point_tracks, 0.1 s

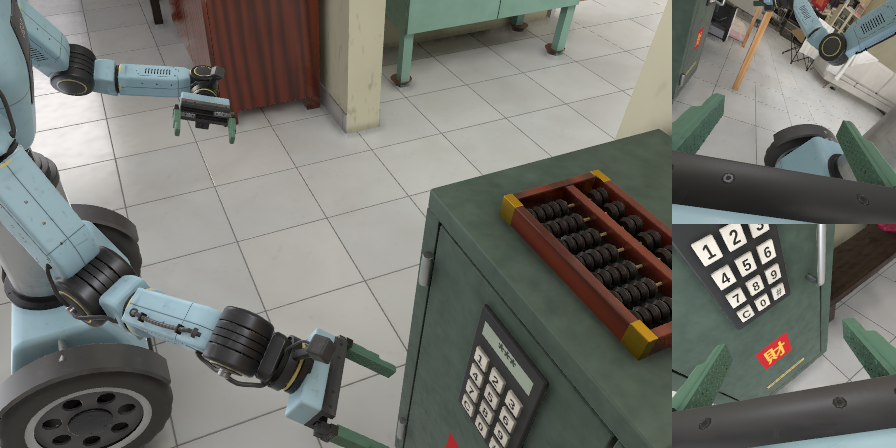R 60 240 761, 86 46 23, -15 65 -74, 108. L -295 -204 1307, 17 71 -69, -94 -9 -33, 110. Camera 1283, 0 -75 -66
0: (300.7, 369.4, 0.733)
1: (384.7, 365.2, 0.808)
2: (375.7, 452.4, 0.713)
10: (203.3, 102.5, 1.389)
11: (174.5, 128.3, 1.285)
12: (233.0, 136.6, 1.328)

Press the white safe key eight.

0: (298.1, 369.8, 0.732)
1: (382.4, 364.9, 0.808)
2: (373.2, 453.5, 0.712)
10: (203.3, 102.6, 1.389)
11: (174.5, 128.3, 1.285)
12: (233.0, 136.7, 1.329)
